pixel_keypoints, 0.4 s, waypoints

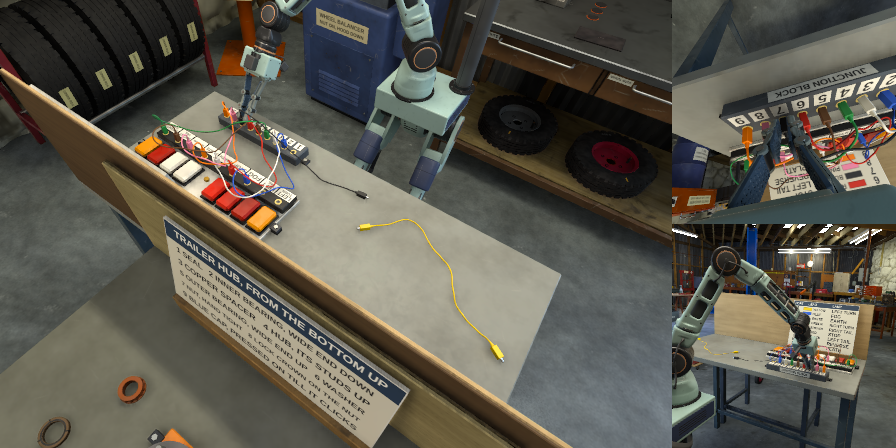R -276 -336 1191, -38 86 35, 81 49 -33, 11. Base. Camera 836, 3 -59 -81

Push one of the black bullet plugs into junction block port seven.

R420276498403330500414338497 B500500500
